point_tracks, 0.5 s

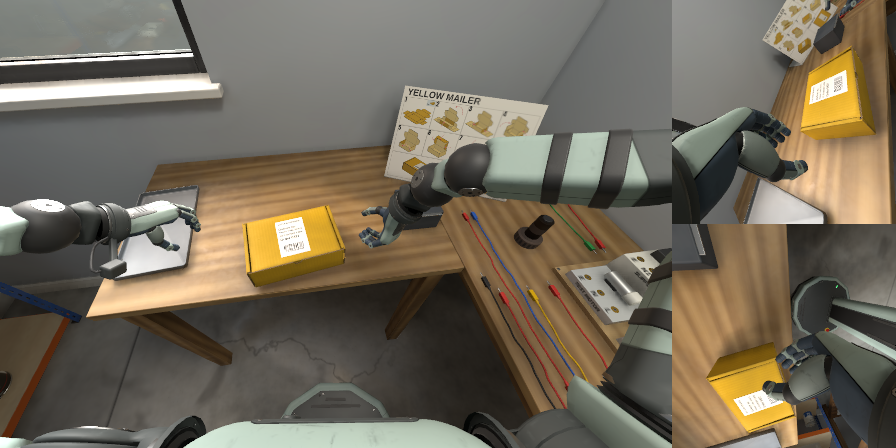R 72 -3 573, -64 -14 75, 20 92 35, 30, tips 13 18 104, 18 61 105, 4 61 105, -11 61 102. L -312 26 514, 7 51 86, -53 75 -40, 40, tips 12 -13 105, 18 -65 106, 3 -66 106, -11 -66 102. Base. Head -1 52. Camera 624, 0 -62 -78
0: (412.3, 230.2, 0.482)
1: (364.8, 211.3, 0.564)
2: (368.2, 231.5, 0.581)
3: (0.013, 0.018, 0.104)
4: (0.018, 0.061, 0.105)
5: (0.004, 0.061, 0.105)
6: (-0.011, 0.061, 0.102)
10: (140.7, 201.4, 0.411)
11: (172.3, 246.9, 0.502)
12: (194.7, 224.5, 0.526)
13: (0.012, -0.013, 0.105)
14: (0.018, -0.065, 0.106)
15: (0.003, -0.066, 0.106)
16: (-0.011, -0.066, 0.102)
base: (0.000, 0.000, 0.000)
head: (-0.010, 0.900)

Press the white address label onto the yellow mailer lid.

done
